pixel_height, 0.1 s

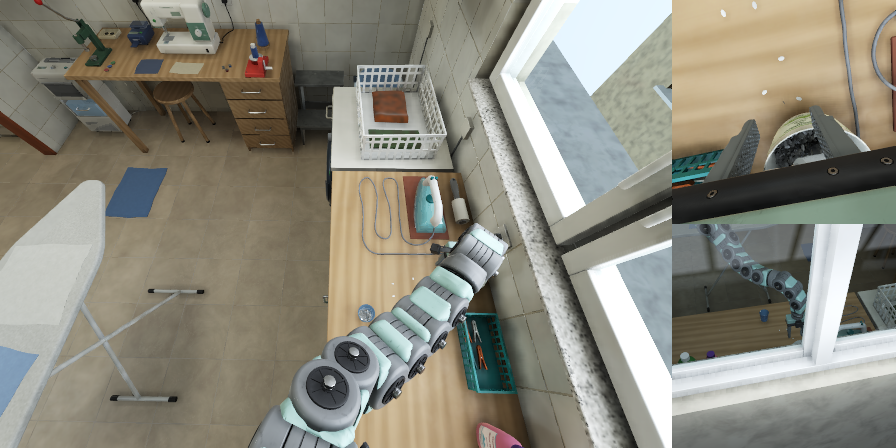R 359 860 255, 0 100 -1, 2 1 100, 60. Base. Camera 973, 0 89 46, 100 0 0

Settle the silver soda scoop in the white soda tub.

R440272113 B500500500
